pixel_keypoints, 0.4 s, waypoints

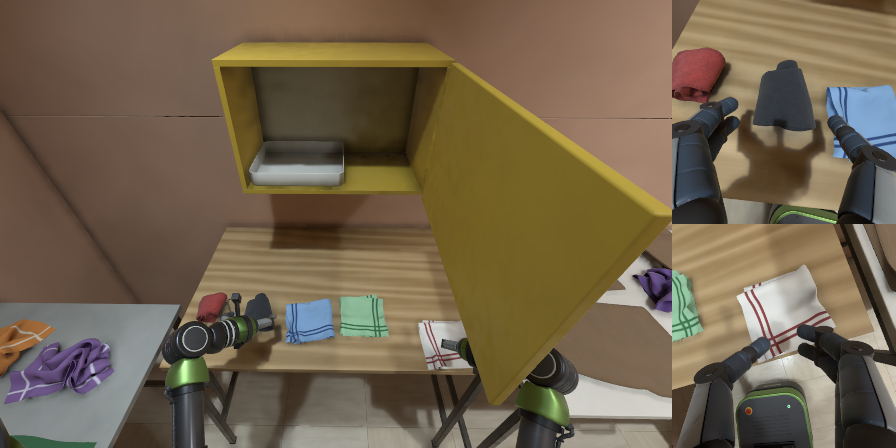R 317 316 734, 4 33 94, 97 21 -11, 29, tips 0 -24 145, 12 22 146, -12 22 146. L -237 265 811, -2 10 99, 100 -3 3, 99, tips 0 59 146, 12 -57 147, -12 -58 147. Base. Head 7 39. Camera 1576, 0 -78 -63

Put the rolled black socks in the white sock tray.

R643690500i500500500m500500500 L412642611442628596401630595t500500500i500500500m500500500 B500500500
